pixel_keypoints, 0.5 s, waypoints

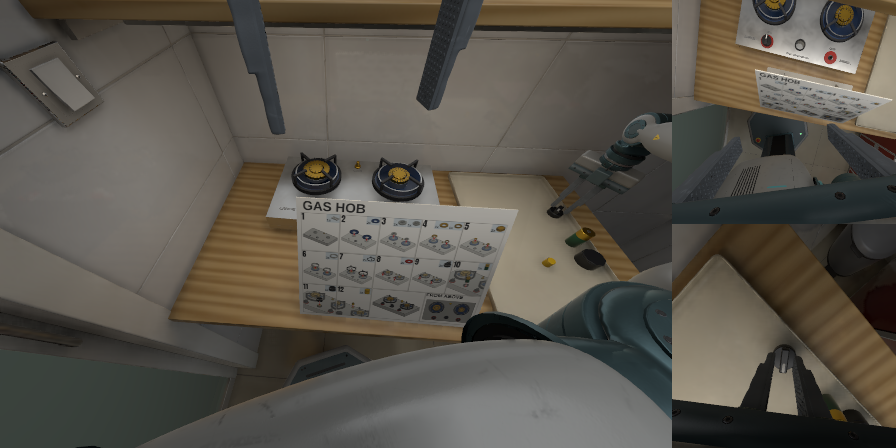R 726 -57 717, 0 60 80, 57 66 -50, 27. L 18 -104 190, 1 60 80, 96 -22 16, 128. Base. Camera 585, 0 -60 -80

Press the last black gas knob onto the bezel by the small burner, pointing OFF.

R754434515713469513729483513 L539061501 B500500500
